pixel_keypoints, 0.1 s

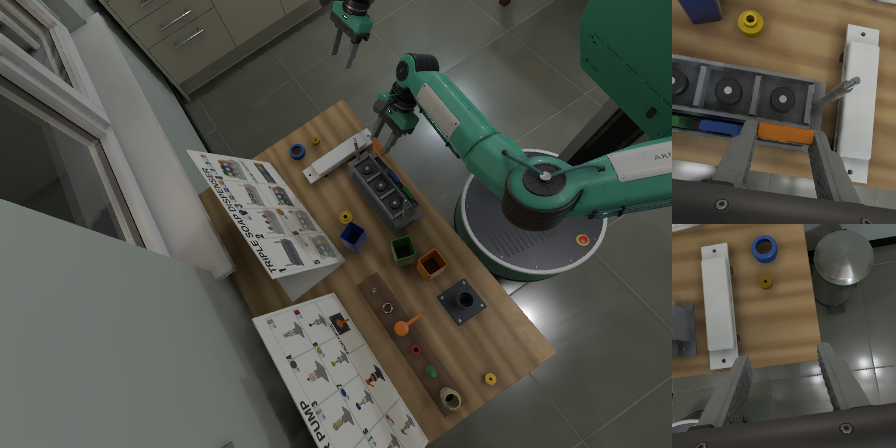R 14 -456 929, -26 56 79, -56 -75 36, 55. L 118 -216 905, -28 55 79, -53 -77 35, 43. Camera 958, -17 -31 -94

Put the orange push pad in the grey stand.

R517181500 L562339551538380543550400548
